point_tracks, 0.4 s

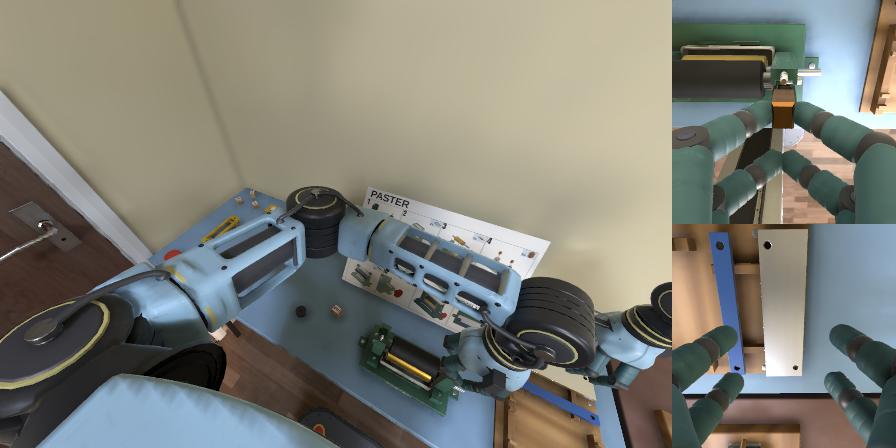R 494 264 461, 0 71 71, 48 -62 62, 58, tips 19 -37 131, 19 37 131, -19 37 131, -19 -37 131. L 224 257 398, -1 71 71, 88 34 -34, 8, tips 18 11 130, 19 -13 131, -19 -7 128, -19 5 128. Base. Camera 639, 0 -71 -71
0: (634.9, 331.7, 0.376)
1: (583.5, 373.6, 0.437)
2: (576.2, 335.6, 0.485)
3: (0.019, -0.037, 0.131)
4: (0.019, 0.037, 0.131)
5: (-0.019, 0.037, 0.131)
6: (-0.019, -0.037, 0.131)
10: (498.8, 348.7, 0.314)
11: (472.2, 375.2, 0.394)
12: (455.0, 366.2, 0.403)
13: (0.018, 0.011, 0.130)
14: (0.019, -0.013, 0.131)
15: (-0.019, -0.007, 0.128)
16: (-0.019, 0.005, 0.128)
base: (0.000, 0.000, 0.000)

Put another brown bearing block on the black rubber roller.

0: (634.7, 331.7, 0.376)
1: (583.5, 373.7, 0.437)
2: (576.2, 335.4, 0.486)
3: (0.019, -0.038, 0.131)
4: (0.019, 0.038, 0.131)
5: (-0.019, 0.038, 0.131)
6: (-0.019, -0.038, 0.131)
10: (489.8, 355.8, 0.330)
11: (463.6, 378.6, 0.412)
12: (451.9, 372.3, 0.418)
13: (0.018, -0.001, 0.125)
14: (0.019, 0.008, 0.121)
15: (-0.019, 0.005, 0.122)
16: (-0.019, -0.006, 0.122)
